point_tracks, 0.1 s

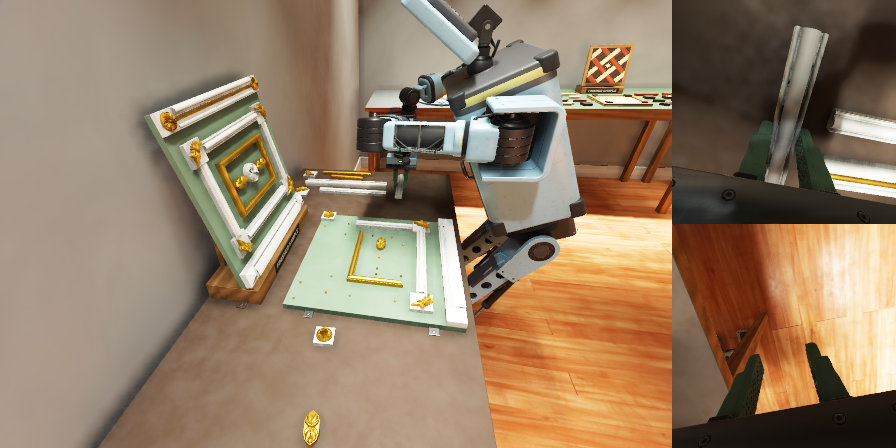R 329 -381 1527, 4 84 54, 18 -54 82, 44. L 254 -157 1286, 4 84 55, -97 -9 22, 25. Base. Camera 623, -5 -84 -54
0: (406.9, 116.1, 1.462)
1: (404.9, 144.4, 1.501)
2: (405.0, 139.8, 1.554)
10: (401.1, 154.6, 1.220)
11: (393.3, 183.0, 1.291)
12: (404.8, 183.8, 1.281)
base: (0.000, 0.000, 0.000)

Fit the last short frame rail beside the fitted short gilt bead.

0: (407.0, 116.1, 1.462)
1: (404.9, 144.4, 1.501)
2: (405.0, 139.8, 1.554)
10: (401.1, 149.7, 1.197)
11: (394.5, 179.1, 1.266)
12: (403.6, 179.5, 1.259)
